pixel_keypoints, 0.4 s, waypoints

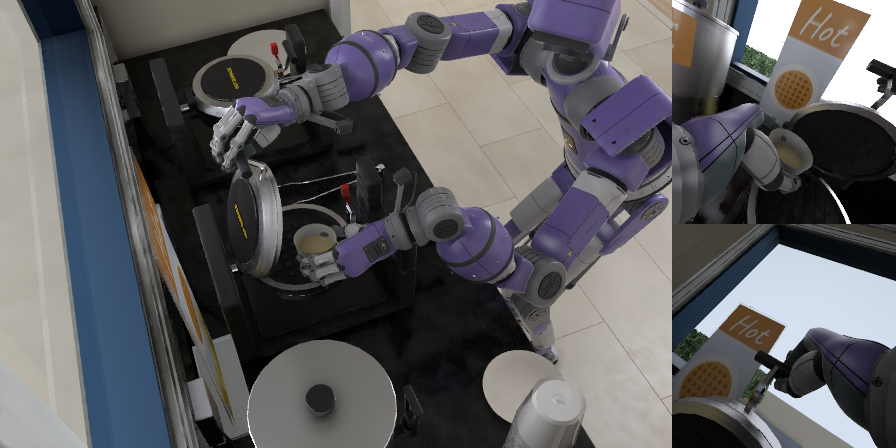R -171 -99 1049, -62 79 6, -42 -26 -87, 0, tips 16 40 124, 22 51 126, 4 52 124, -12 48 122. L -36 40 1138, -75 1 66, 51 -63 59, 56, tips 15 -10 124, 21 -82 125, 4 -81 125, -13 -78 121. Camera 1158, -5 -62 -78

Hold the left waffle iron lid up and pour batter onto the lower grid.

R439313499397407501388399497t499510497i499493497 L517500513478508513458533516t500491500i500505500m500503499r500502500
